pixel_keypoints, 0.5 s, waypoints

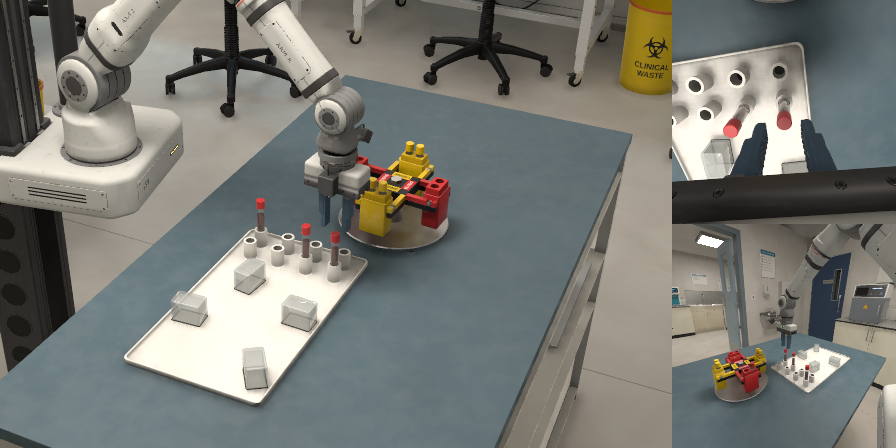R -1 -4 1829, -3 85 52, 88 27 -39, 33. Base. Camera 1093, 3 -85 -53

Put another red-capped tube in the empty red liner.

R501430508 B500500500
